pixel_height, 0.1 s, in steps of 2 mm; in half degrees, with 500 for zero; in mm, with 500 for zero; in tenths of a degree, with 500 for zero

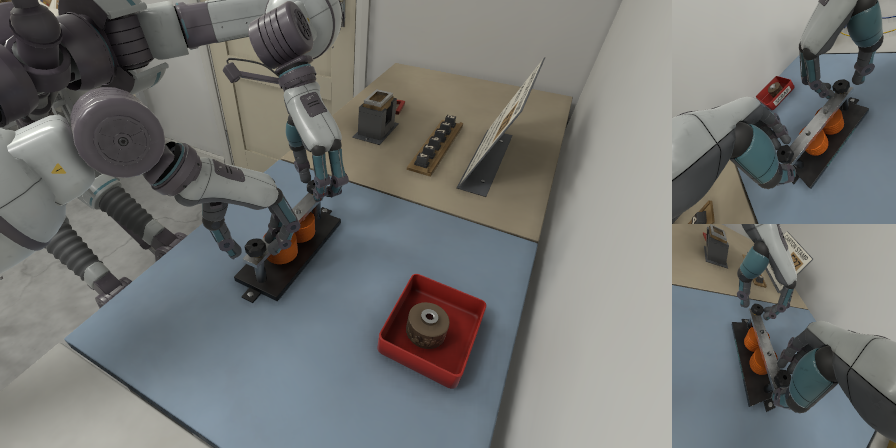R -128 426 423, 0 100 -1, 95 0 31, 38, tips 21 29 153, 33 87 154, 9 87 154. L -40 426 582, -1 100 1, -61 -1 79, 38, tips 21 -29 153, 34 -87 155, 9 -87 154. Base. Camera 1373, 0 67 74, 100 0 0

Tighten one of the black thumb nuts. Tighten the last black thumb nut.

R252242474501460500499t500500500i500500500m500500500 L314181474500460498501t500500500i500499500m500500500 B500500500
